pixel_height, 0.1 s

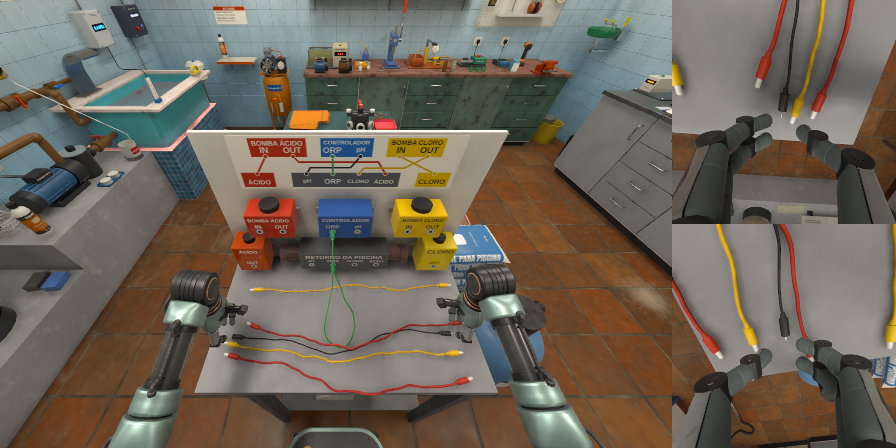R 345 691 268, 7 100 -1, 14 1 99, 25, tips 0 -22 146, 12 21 147, -12 21 146. L -310 691 259, -7 100 0, 3 0 -100, 25, tips 0 22 145, 12 -21 146, -12 -20 146. Base. Head 0 46. Camera 762, 0 72 70, 100 0 0

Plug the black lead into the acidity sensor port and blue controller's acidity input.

R457325072500500500499t500500500i500500500m500500500 L230330057499506500491t500495500i500504500m500503500 B500500500
